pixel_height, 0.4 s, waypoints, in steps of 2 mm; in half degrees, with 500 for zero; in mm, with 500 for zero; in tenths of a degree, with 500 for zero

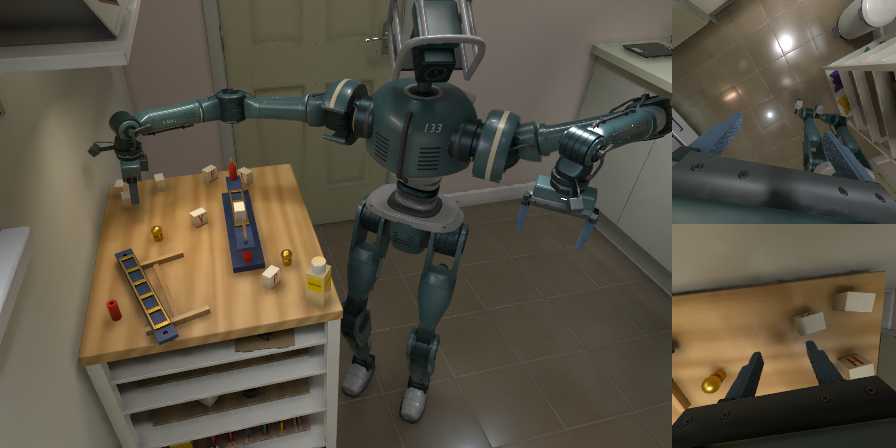R -553 790 1161, -12 99 1, -36 -5 93, 60. L 454 636 803, 0 100 0, -90 0 44, 110. Base. Camera 1845, 1 61 79, 100 -2 0

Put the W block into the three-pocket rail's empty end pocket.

R123184530483492525500 L548234605 B500500500
